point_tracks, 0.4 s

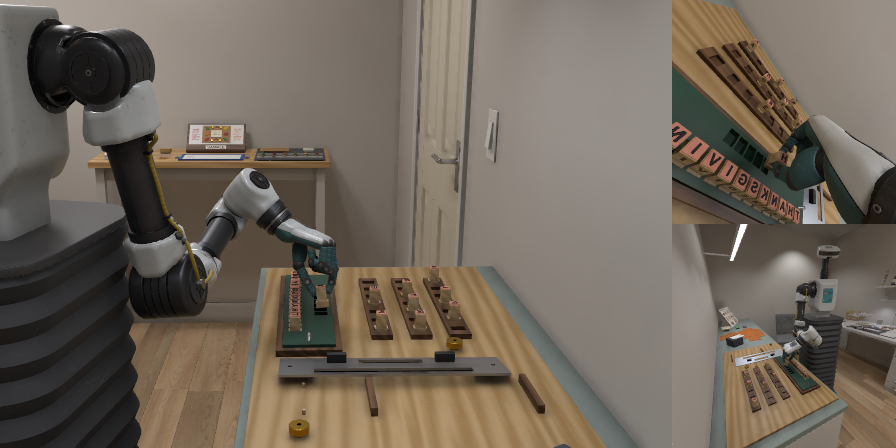R -29 119 1371, 15 99 -5, 99 -15 2, 5, tips 15 33 124, 16 61 125, 7 45 63, -10 42 56, -22 42 51. Base. Camera 546, 1 -97 -26
0: (310.1, 223.5, 1.377)
1: (312.9, 288.2, 1.371)
2: (325.9, 286.2, 1.371)
3: (0.015, 0.033, 0.124)
4: (0.016, 0.061, 0.125)
5: (0.007, 0.045, 0.063)
6: (-0.010, 0.042, 0.056)
7: (-0.022, 0.042, 0.051)
base: (0.000, 0.000, 0.000)

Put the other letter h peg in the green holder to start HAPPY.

0: (306.9, 227.3, 1.373)
1: (312.7, 291.8, 1.367)
2: (323.3, 290.0, 1.367)
3: (0.017, 0.045, 0.121)
4: (0.017, 0.051, 0.122)
6: (-0.011, 0.042, 0.057)
7: (-0.021, 0.042, 0.051)
